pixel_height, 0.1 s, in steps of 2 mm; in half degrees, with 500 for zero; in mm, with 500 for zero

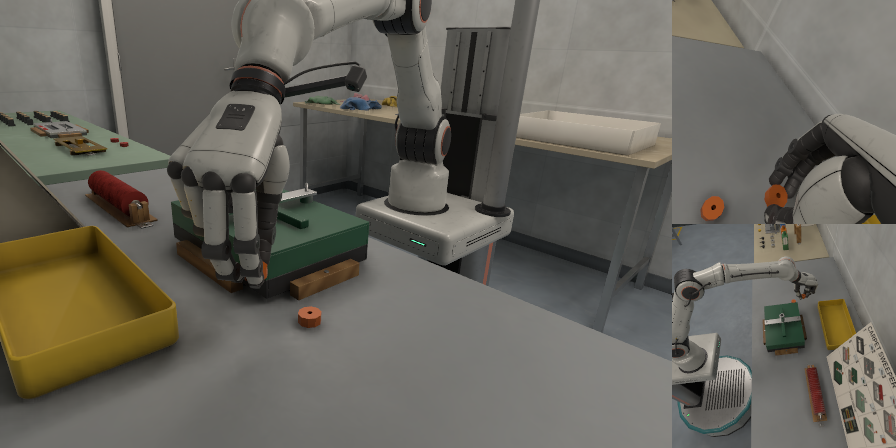R -90 235 486, 1 100 2, -26 2 -96, 20, tips 22 44 176, 34 87 178, 9 84 178, -14 61 80, -31 59 72. Camera 1145, 1 35 93, 100 -4 0

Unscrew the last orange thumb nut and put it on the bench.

R259294439499518501485t500511497i499495498m500495498r500500500l501499501
